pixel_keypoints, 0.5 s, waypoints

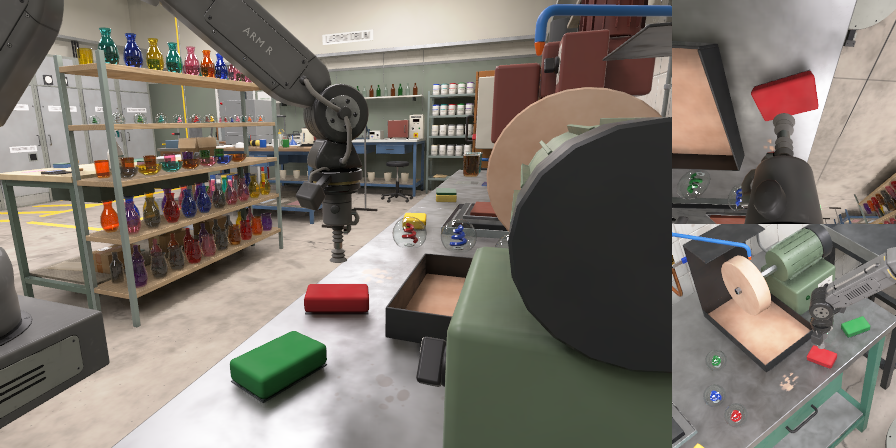R 3 51 605, 3 97 22, -99 0 11, 40. Camera 257, -2 -97 -23

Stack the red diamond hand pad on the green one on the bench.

R497473517507597520493596513
